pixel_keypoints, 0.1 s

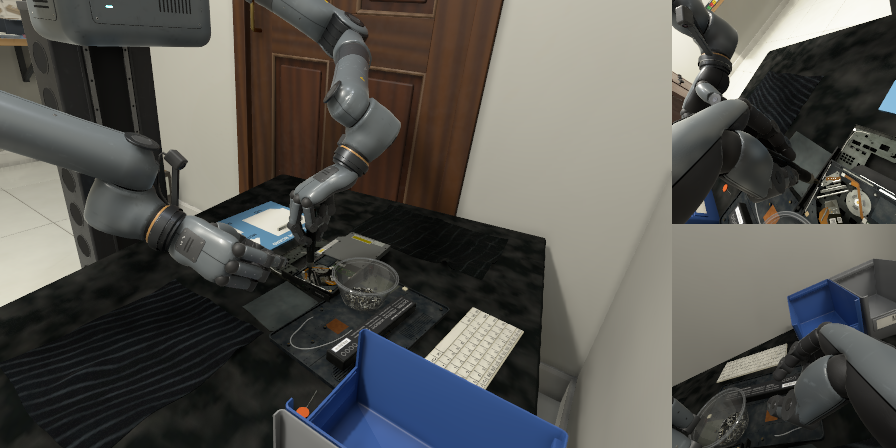R -97 54 601, 69 28 67, 55 40 -73, 8, tips 17 29 123, 25 64 125, 6 44 75, -13 40 67. L -45 20 736, -7 92 38, 87 -14 48, 7, tips 16 -34 123, 24 -57 124, 6 -59 124, -14 -43 56. Base. Camera 960, 7 -90 -44

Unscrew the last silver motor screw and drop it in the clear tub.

R361522500431547497437558503t499500500i500500500m500500500r500500500 L473419497476513498469518496t505465483i499518492m500521488r500500500 B500500500
